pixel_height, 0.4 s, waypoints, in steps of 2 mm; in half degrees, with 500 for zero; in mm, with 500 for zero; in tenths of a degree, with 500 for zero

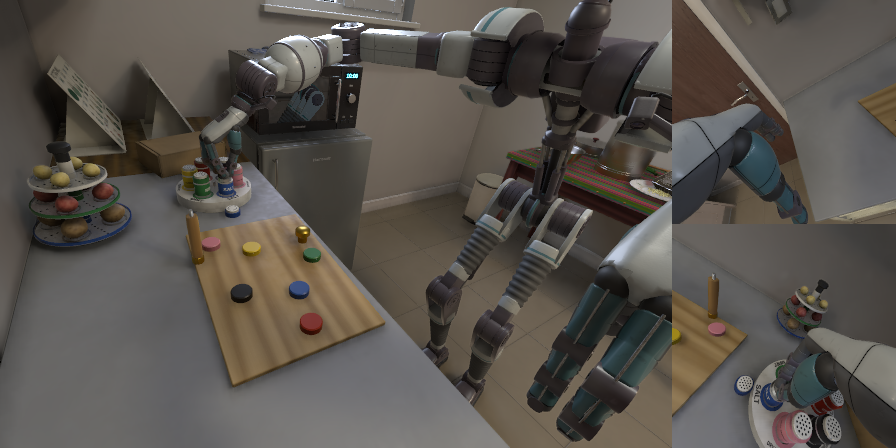R -269 388 848, 6 100 -3, -86 3 -51, 0, tips 19 48 154, 30 62 153, 6 63 153. L 249 231 186, 0 100 0, 79 0 62, 119, tips 22 14 152, 30 -130 154, 6 -130 154. Base. Camera 1311, 5 53 85, 100 -10 0

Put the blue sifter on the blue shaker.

R225170462502500503500t502505499i499502500m500502501 L585355539500500500500 B500500500
